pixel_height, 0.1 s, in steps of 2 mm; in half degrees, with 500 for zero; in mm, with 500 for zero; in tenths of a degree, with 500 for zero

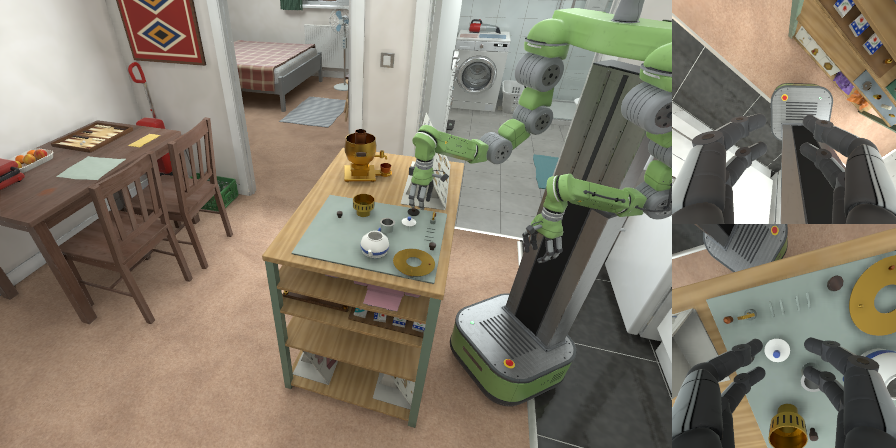R 306 796 1247, 3 100 1, -50 2 -86, 46, tips 18 -31 146, 18 31 146, -18 31 146, -18 -31 146. L 667 860 1016, 0 100 0, -39 0 92, 40, tips 18 28 146, 18 -28 146, -18 -28 146, -18 28 146. Base. Camera 1794, -1 58 81, 100 2 0

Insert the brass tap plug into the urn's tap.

R424208494499505503501t500500500i500500500m500500500r500500500 L537252467500500500499t500500500i500500500m500500500r500500500 B500500500
